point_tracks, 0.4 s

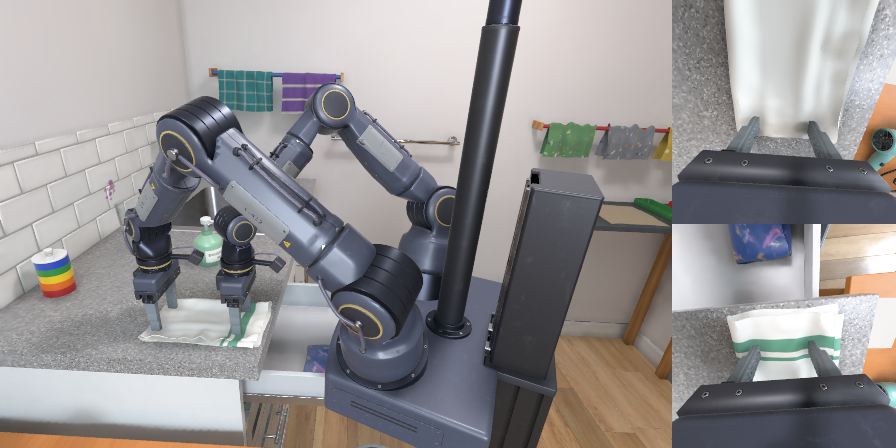R -210 208 840, -4 92 39, -4 39 -92, 69. L -384 201 844, -3 92 39, -4 39 -92, 69. Base. Camera 1451, 3 -92 -39
0: (237.4, 269.4, 0.794)
1: (245.8, 304.9, 0.881)
2: (235.0, 329.3, 0.800)
10: (155.3, 265.7, 0.797)
11: (154.0, 325.4, 0.803)
12: (172.2, 301.1, 0.885)
base: (0.000, 0.000, 0.000)

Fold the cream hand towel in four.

0: (248.4, 270.4, 0.795)
1: (255.9, 305.8, 0.882)
2: (246.2, 330.3, 0.800)
10: (166.3, 267.1, 0.797)
11: (165.1, 326.8, 0.803)
12: (182.3, 302.3, 0.885)
